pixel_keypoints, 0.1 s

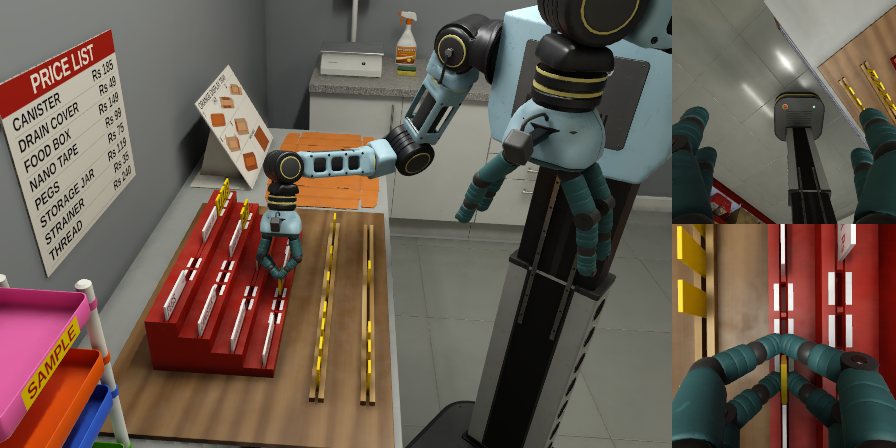R -119 101 1136, -5 99 14, -100 -6 3, 0, tips 19 -6 127, 19 3 126, -19 7 130, -19 -7 130. L 199 5 555, -3 86 51, -73 -37 57, 112, tips 19 66 131, 19 -66 131, -19 -66 131, -19 66 131. Base. Camera 774, 4 -86 -51

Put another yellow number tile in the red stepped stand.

R445488501447573502438572502t500514491i500479484m500470479r500530479 L721338500 B500500500
